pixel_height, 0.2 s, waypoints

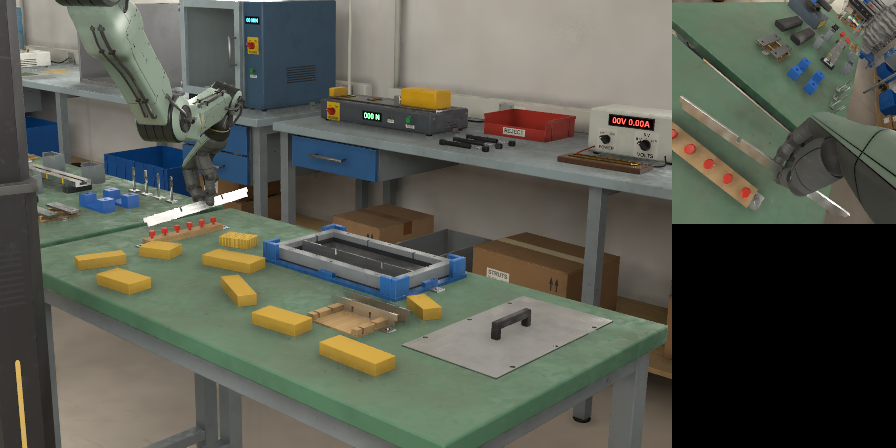R -319 560 2351, 22 96 -19, -72 29 63, 0, tips 19 48 148, 30 66 150, 7 66 149, -13 49 72. Base. Camera 624, 0 26 97, 100 0 0

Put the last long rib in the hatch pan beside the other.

R213185104501511502501t502518494i498491497m500493497r500501497 B500500500
